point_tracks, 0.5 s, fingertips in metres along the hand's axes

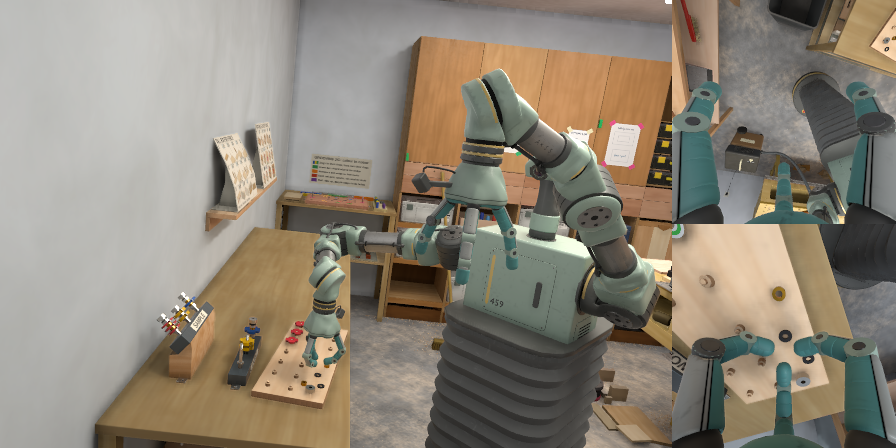R -47 367 1374, -10 97 22, 48 24 -85, 25, tips 0 -20 133, 18 10 132, -18 10 132. L 197 56 800, -10 97 22, -69 -23 69, 142, tips 0 82 147, 71 -41 147, -71 -41 147. Base. Camera 711, 10 -97 -22
0: (321.7, 319.9, 1.348)
1: (313.5, 358.4, 1.393)
2: (321.1, 366.4, 1.355)
3 thumb: (0.000, -0.020, 0.133)
4 index: (0.018, 0.010, 0.132)
5 middle: (-0.018, 0.010, 0.132)
10: (476.4, 182.0, 0.774)
11: (421.3, 245.8, 0.856)
12: (512.8, 274.9, 0.745)
13 thumb: (0.000, 0.082, 0.147)
14 index: (0.071, -0.041, 0.147)
15 middle: (-0.071, -0.041, 0.147)
base: (0.000, 0.000, 0.000)

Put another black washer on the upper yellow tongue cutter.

0: (322.0, 324.4, 1.351)
1: (313.9, 362.7, 1.396)
2: (321.5, 370.8, 1.358)
10: (476.3, 181.9, 0.774)
11: (421.2, 245.7, 0.856)
12: (512.7, 274.8, 0.745)
